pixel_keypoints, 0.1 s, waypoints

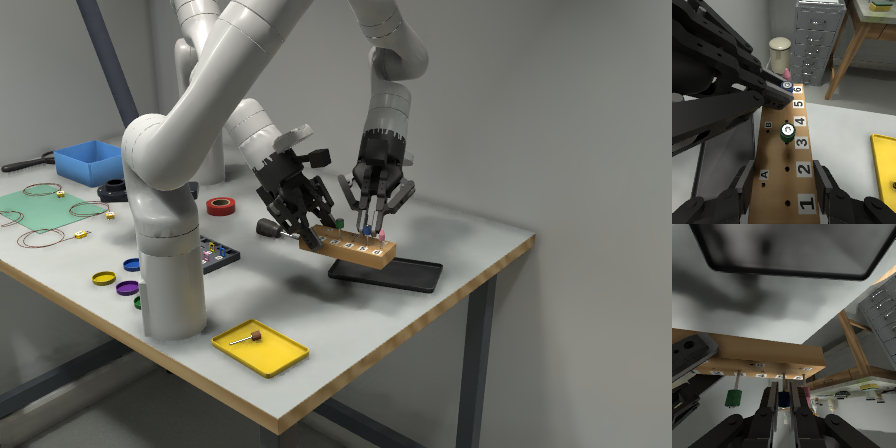R 54 -6 1156, -18 91 -37, 97 10 -22, 12. L -24 13 1192, 56 83 3, -48 35 -80, 56. Camera 1404, 0 -91 -40

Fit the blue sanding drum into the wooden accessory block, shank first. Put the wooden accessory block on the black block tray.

R544395501521491500544494499 L444419500474521503493500496
